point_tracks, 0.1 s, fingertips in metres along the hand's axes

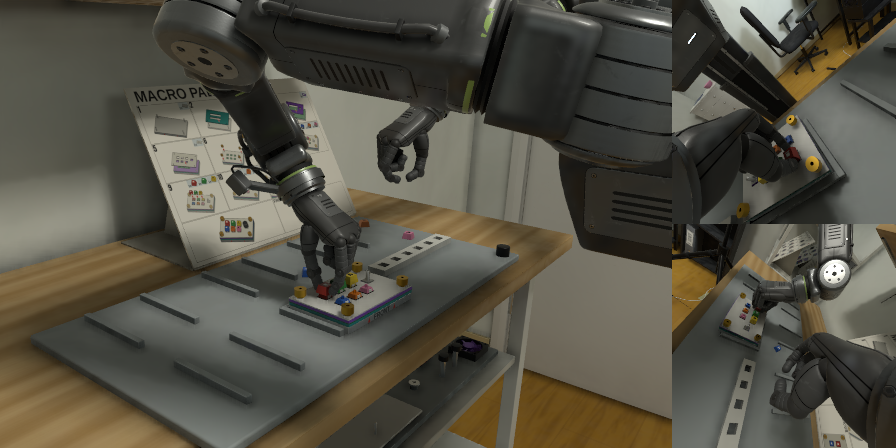R 102 -62 954, -3 95 30, -85 13 -50, 4, tips 15 27 90, 15 52 92, 6 36 62, -8 34 55, -18 33 50. L -12 77 792, -3 95 30, -82 -19 54, 3, tips 13 -28 104, 14 -50 105, 6 -36 54, -8 -33 49, -17 -32 45. Base. Camera 361, 3 -95 -30
0: (406.2, 103.3, 0.919)
1: (407.4, 181.7, 0.961)
2: (394.9, 183.2, 0.948)
3 thumb: (0.015, 0.027, 0.090)
4 index: (0.015, 0.052, 0.092)
5 middle: (0.006, 0.036, 0.062)
6 ring: (-0.008, 0.034, 0.055)
7 little: (-0.018, 0.033, 0.050)
10: (328.3, 192.3, 0.756)
11: (318.3, 281.4, 0.798)
12: (333.1, 285.9, 0.786)
13 thumb: (0.013, -0.028, 0.104)
14 index: (0.014, -0.050, 0.105)
15 middle: (0.006, -0.036, 0.054)
16 ring: (-0.008, -0.033, 0.049)
17 little: (-0.017, -0.032, 0.045)
base: (0.000, 0.000, 0.000)

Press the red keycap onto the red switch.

0: (405.7, 103.4, 0.919)
1: (407.0, 181.8, 0.961)
2: (394.6, 183.3, 0.949)
4 index: (0.014, 0.052, 0.092)
10: (327.9, 199.4, 0.759)
11: (319.1, 288.2, 0.800)
12: (331.9, 292.1, 0.789)
13 thumb: (0.014, -0.039, 0.100)
14 index: (0.015, -0.040, 0.101)
16 ring: (-0.008, -0.033, 0.048)
17 little: (-0.017, -0.031, 0.045)
